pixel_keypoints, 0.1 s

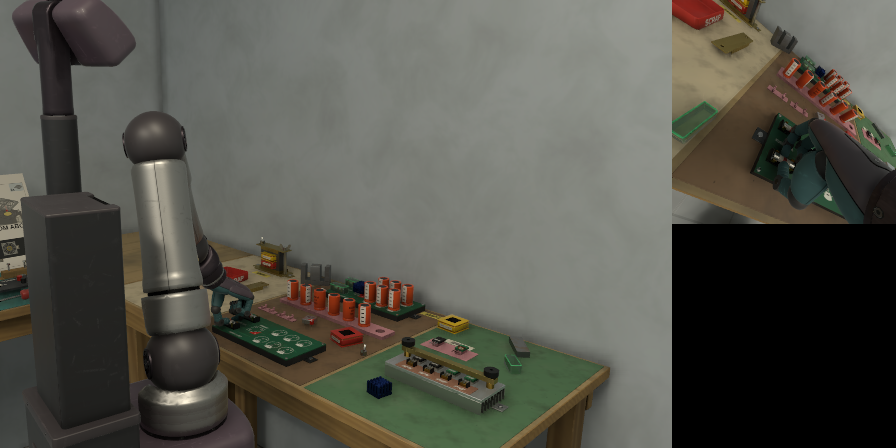R -240 235 1464, -3 98 22, 73 -13 67, 1, tips 18 34 105, 21 55 108, 7 45 62, -10 43 56, -22 42 51. Base. Camera 574, 2 -98 -22

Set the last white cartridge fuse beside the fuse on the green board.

R396572499390649497401645501t500494501i500508500m500499503r500499502l501499500
